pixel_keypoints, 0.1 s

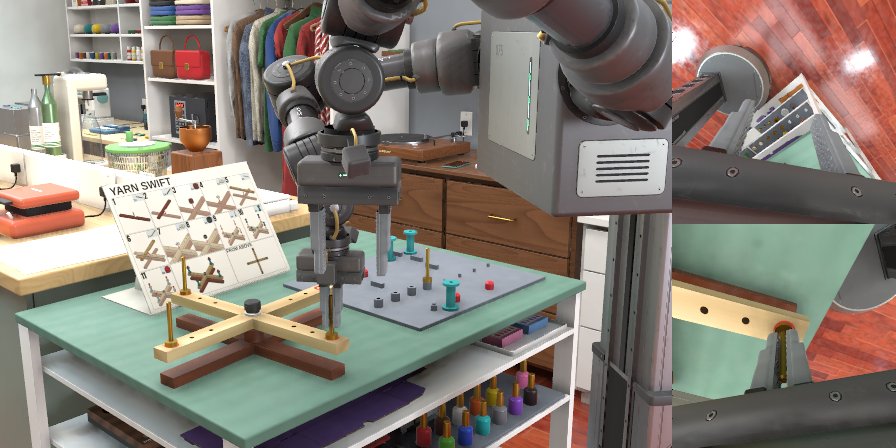R -8 166 1398, 1 97 24, 98 3 -18, 7. L 17 45 922, 1 97 24, -99 -3 16, 60. Base. Camera 600, -1 -97 -24

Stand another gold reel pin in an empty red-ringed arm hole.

R494541500483640501507641499 L513402500 B500500500
